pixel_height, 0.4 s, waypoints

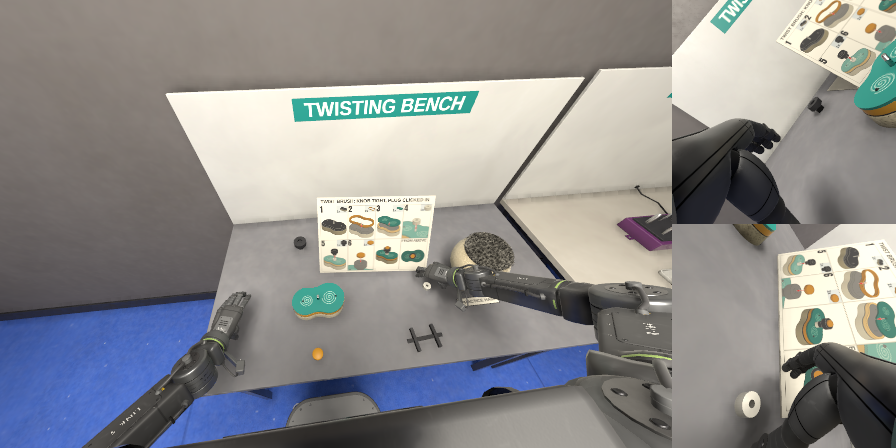R 340 739 377, 18 95 25, -82 0 57, 79, tips 13 -5 104, 20 86 105, 5 87 105, -9 34 56, -18 33 51. L -277 675 231, -9 91 41, -16 39 -90, 81, tips 12 18 100, 18 -96 101, 3 -96 101, -10 -98 98, -23 -92 83. Base. Head -7 49. Camera 795, 0 75 66, 100 0 0

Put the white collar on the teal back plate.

R427284022500499500465t500517500i500480500m500480500r500500499l500500500 L241315121t501501499i500500499m500500500r500500500l499498498 B500500500 E499500
